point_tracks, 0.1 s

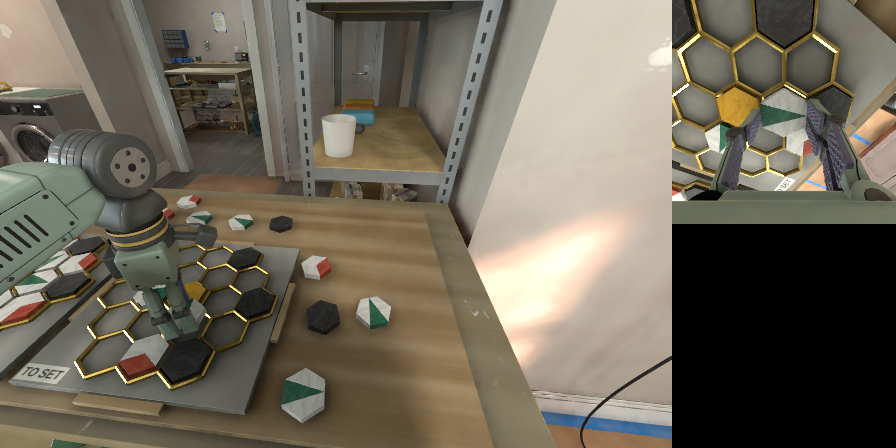R -250 136 434, -1 82 57, 40 52 -75, 57. Base. Head 8 35. Camera 430, 0 -82 -57
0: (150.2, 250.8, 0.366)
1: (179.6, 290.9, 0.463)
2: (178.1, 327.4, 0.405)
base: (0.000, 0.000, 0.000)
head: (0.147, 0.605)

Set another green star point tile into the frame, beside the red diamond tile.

0: (150.3, 252.5, 0.367)
1: (179.5, 293.7, 0.462)
2: (178.2, 326.6, 0.410)
